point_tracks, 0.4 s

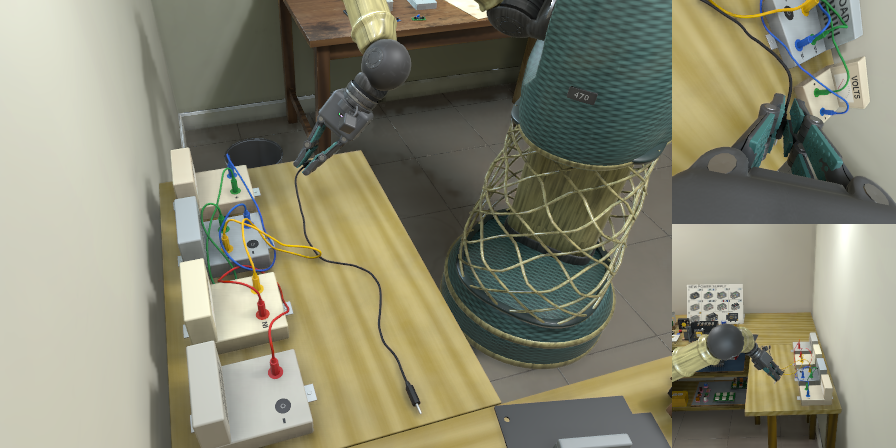R -53 -121 994, -61 68 40, -75 -67 0, 11. Base. Camera 688, 0 -73 -68
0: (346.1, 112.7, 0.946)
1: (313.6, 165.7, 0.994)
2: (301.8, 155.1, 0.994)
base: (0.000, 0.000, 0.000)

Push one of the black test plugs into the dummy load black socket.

0: (358.7, 140.8, 0.938)
1: (304.9, 178.3, 0.951)
2: (300.5, 169.6, 0.957)
